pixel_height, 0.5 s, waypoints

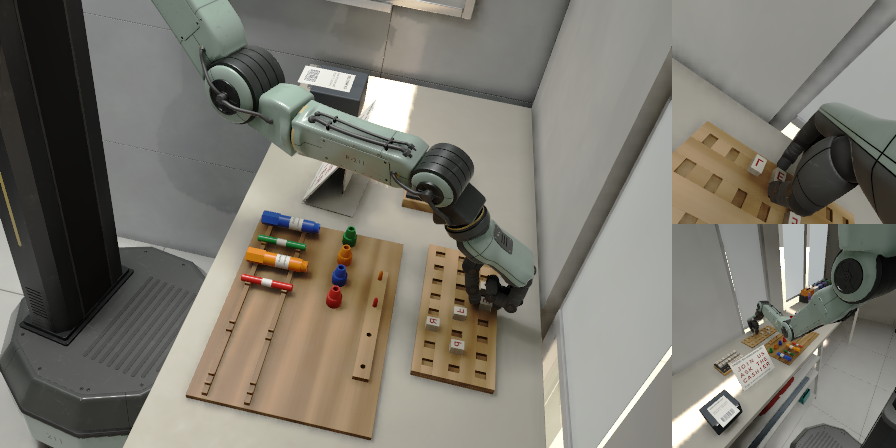R 332 769 709, 0 100 1, 97 0 -24, 6, tips 19 38 149, 21 74 150, 8 52 90, -13 48 80. Base. Camera 805, 8 67 74, 99 -11 0

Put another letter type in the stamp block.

R487297036500500500494t501512496i502487496m500500496r500500496 B500500500
